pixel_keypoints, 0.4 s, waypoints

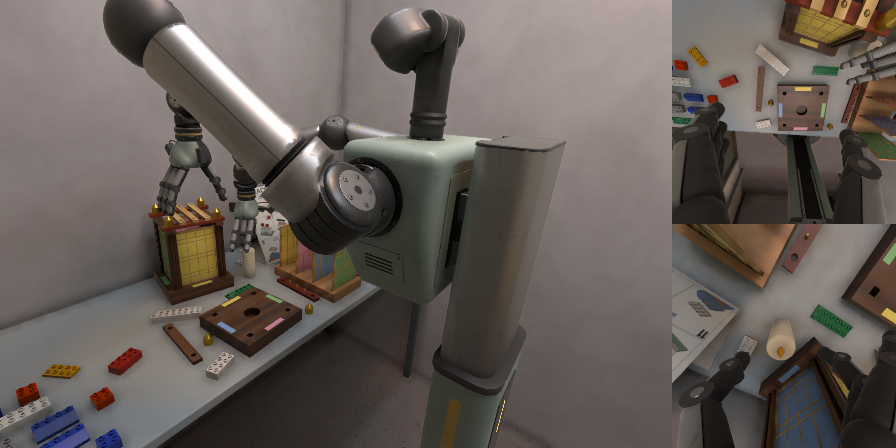R -295 55 1166, -3 94 33, -4 33 -94, 78, tips 0 -49 145, 23 103 129, 0 47 147, -23 103 129. L -343 -57 844, -4 94 34, 63 -24 74, 126, tips 0 76 145, 23 -74 147, 0 -74 147, -23 -74 147. Base. Camera 604, 4 -94 -34

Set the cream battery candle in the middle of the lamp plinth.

R410482510417523513407541505t500500500i500501499m500500500r500501499 L355390500386456500330473500 B500500500
